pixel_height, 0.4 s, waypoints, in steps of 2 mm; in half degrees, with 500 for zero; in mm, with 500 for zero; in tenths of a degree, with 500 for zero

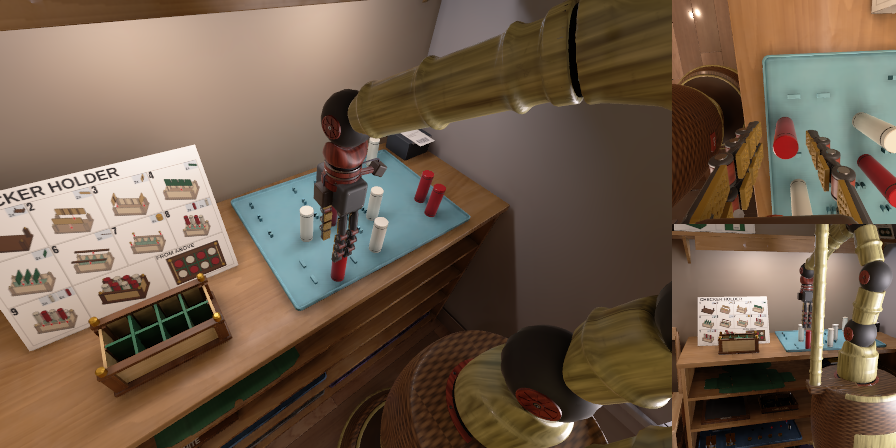R 30 504 437, -1 100 0, -55 0 83, 50. Base. Camera 1458, 5 72 69, 100 -7 0

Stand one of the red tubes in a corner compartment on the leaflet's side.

R342238474501500499500 B500500500
